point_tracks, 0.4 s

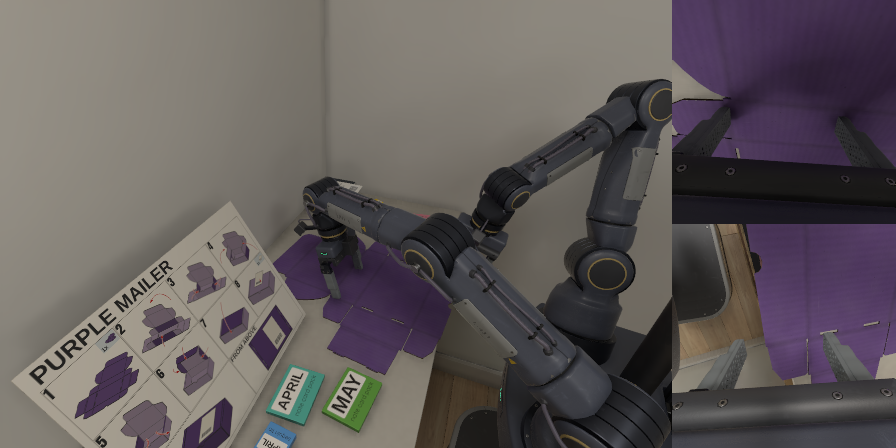R 295 97 891, -21 75 63, -85 -46 26, 80. L 28 133 918, 26 88 40, 48 -48 74, 110. Base. Camera 628, 0 -84 -54
0: (482.5, 226.2, 0.815)
1: (479.2, 274.2, 0.878)
2: (439.8, 253.7, 0.903)
10: (333.8, 234.9, 0.870)
11: (358.0, 262.6, 0.966)
12: (333.8, 293.7, 0.871)
base: (0.000, 0.000, 0.000)

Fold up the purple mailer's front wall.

0: (477.5, 245.5, 0.843)
1: (466.7, 288.5, 0.914)
2: (431.7, 264.7, 0.930)
10: (334.7, 240.2, 0.877)
11: (359.9, 267.1, 0.972)
12: (336.0, 298.6, 0.876)
